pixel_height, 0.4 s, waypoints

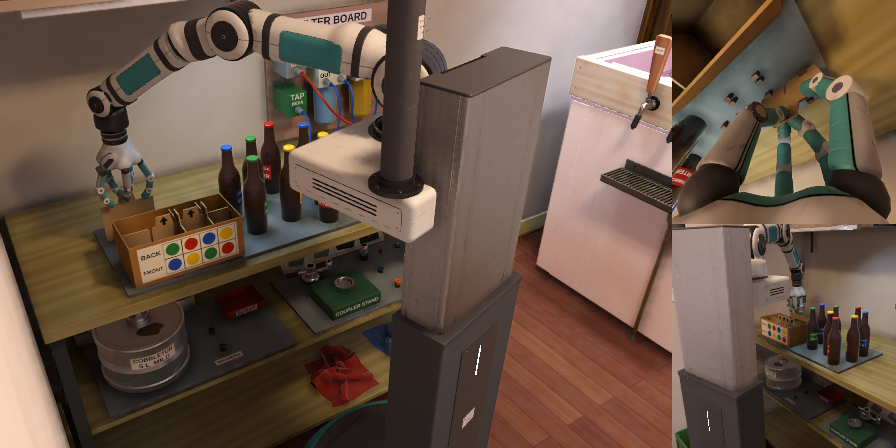R -521 756 1360, 0 100 0, -53 0 85, 1, tips 0 -5 144, 41 -13 147, 6 8 144, -6 8 144, -41 -13 147. Base. Camera 888, 0 52 85, 100 -1 0

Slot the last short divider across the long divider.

R123183165500506500499t500520484i500500500m491489492r508489492l500500500 B500500500
